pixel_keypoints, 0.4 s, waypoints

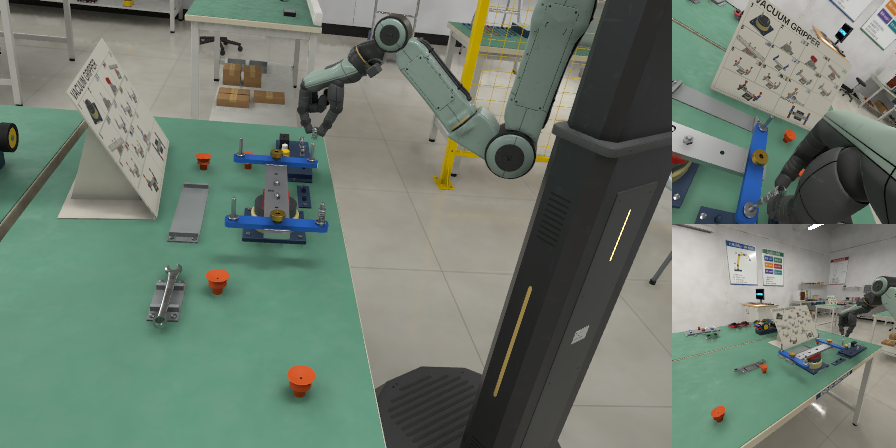R -44 -214 1320, -17 85 49, -96 -25 12, 0, tips 20 43 148, 22 70 150, 8 53 78, -13 51 69. Base. Camera 1432, 11 -87 -48

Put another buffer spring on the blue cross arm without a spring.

R487279500483359499475356499t501506498i501495499m500500500r500500501 B500500500
